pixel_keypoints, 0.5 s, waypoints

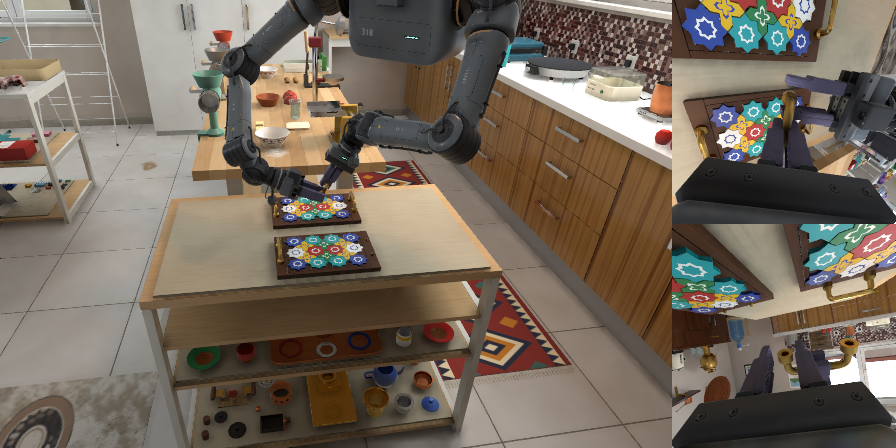R -47 -91 1395, 93 32 19, 0 -51 86, 32. L -31 -129 1419, -52 73 44, -86 -44 -27, 10. Base. Camera 785, 2 -86 -51

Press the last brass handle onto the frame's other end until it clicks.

R437428498472455497474442502 L510393497488437498493441496 B500500500
